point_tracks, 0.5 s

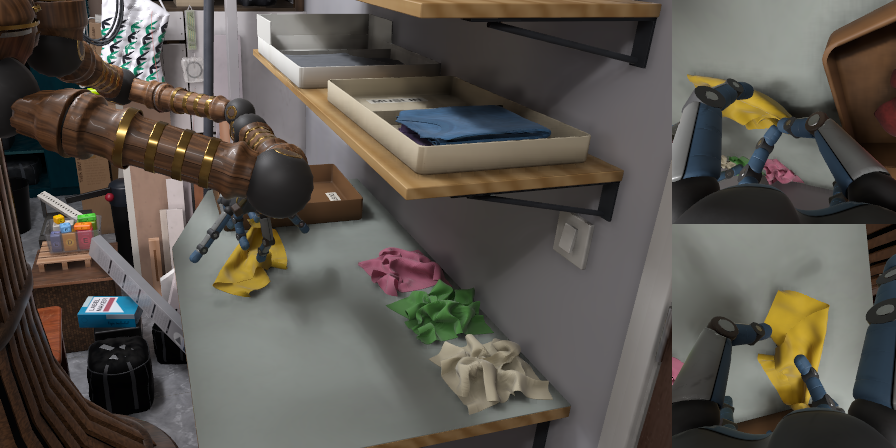R -196 59 1476, -3 91 40, -59 -35 73, 54, tips 0 -37 179, 145 0 158, 0 37 179, -146 0 157. L -221 -17 1693, 13 99 3, -54 5 84, 0, tips 0 0 172, 69 -2 183, 0 -18 176, -146 0 158. Camera 1552, 3 -91 -41
0: (250.7, 200.7, 1.427)
1: (259.6, 254.0, 1.449)
2: (244.2, 242.2, 1.503)
3: (0.000, -0.037, 0.179)
4: (0.145, 0.000, 0.158)
5: (0.000, 0.037, 0.179)
6: (-0.146, 0.000, 0.157)
10: (247.3, 172.5, 1.690)
11: (251.7, 216.8, 1.702)
12: (254.9, 216.4, 1.685)
13: (0.000, 0.000, 0.172)
14: (0.069, -0.002, 0.183)
15: (0.000, -0.018, 0.176)
16: (-0.146, 0.000, 0.158)

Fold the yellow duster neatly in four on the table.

0: (256.6, 199.8, 1.461)
1: (269.4, 250.4, 1.490)
2: (246.1, 242.0, 1.529)
3: (0.000, -0.037, 0.178)
4: (0.146, 0.000, 0.158)
10: (247.2, 172.5, 1.690)
11: (251.6, 216.8, 1.702)
12: (254.8, 216.4, 1.685)
13: (0.000, -0.010, 0.164)
15: (0.000, -0.005, 0.169)
